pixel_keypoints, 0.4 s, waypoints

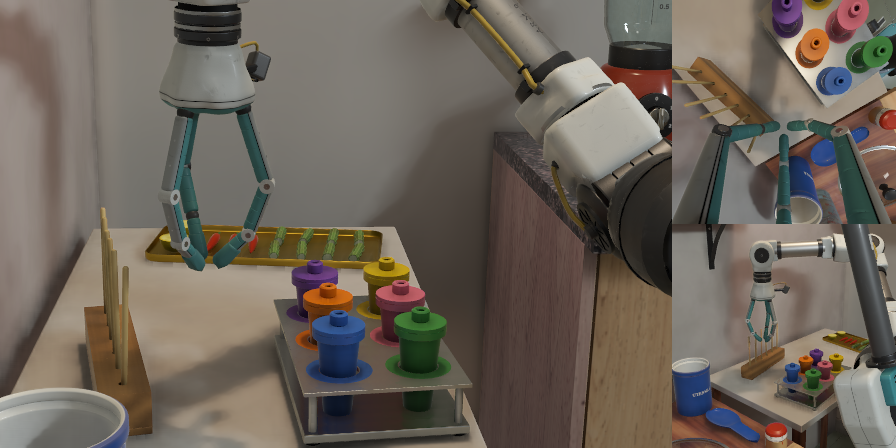R -123 30 1054, -4 95 31, 50 28 -82, 13, tips 0 -14 199, 11 6 199, -11 6 199. Camera 1301, 1 -96 -28

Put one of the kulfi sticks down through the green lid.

R291345488283522492298541488t500498501i503502501m497501501
